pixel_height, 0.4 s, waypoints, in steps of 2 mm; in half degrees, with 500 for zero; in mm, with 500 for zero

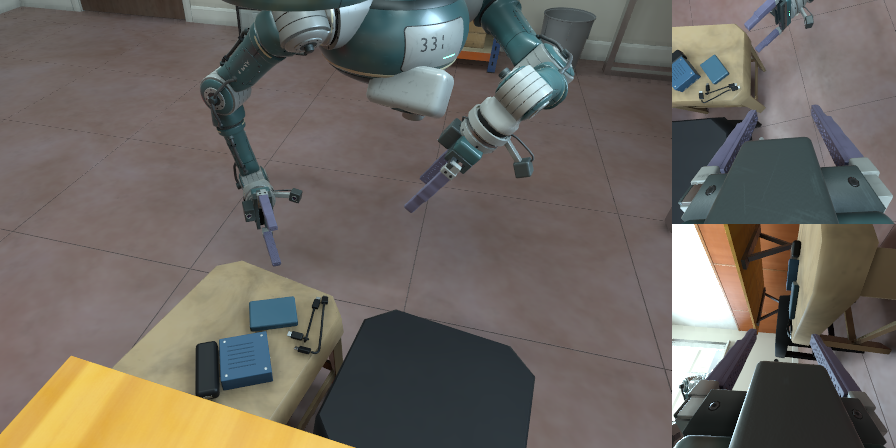R -117 613 698, 29 0 -96, 0 100 0, 80. L 145 463 664, -48 85 21, 40 0 92, 80. Camera 940, 0 63 78, 100 0 0

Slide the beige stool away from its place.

R275264134500500500500 L416216209
